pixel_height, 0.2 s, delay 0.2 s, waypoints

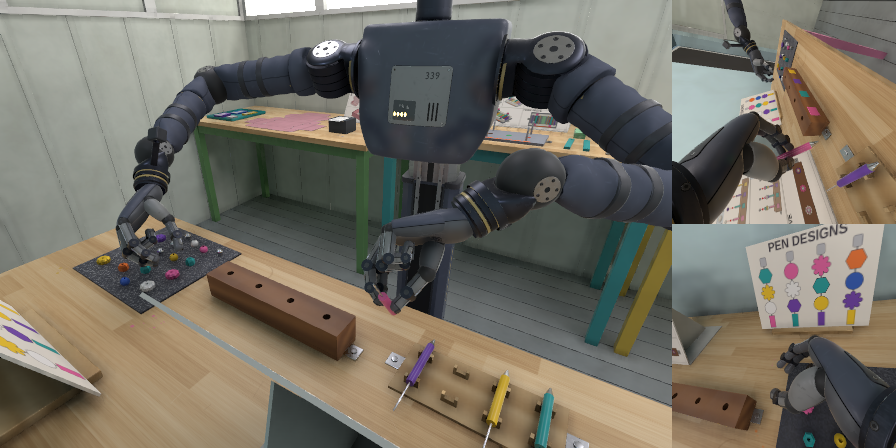R -315 327 548, 61 67 -42, -63 10 -77, 32, tips 15 23 124, 24 70 125, 6 70 125, -10 40 66, -21 39 60. L 61 298 367, -42 75 -52, 84 10 -53, 6, tips 15 -36 124, 24 -57 125, 7 -58 125, -10 -43 56, -22 -41 51. Base. Camera 407, -1 46 89, 100 3 0

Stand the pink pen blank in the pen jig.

R164250081500500500499t500500500i500500499r500500500l500500500 L361282119474497522494t501487496i499507497m500506497r500500500l500500500 B500500500
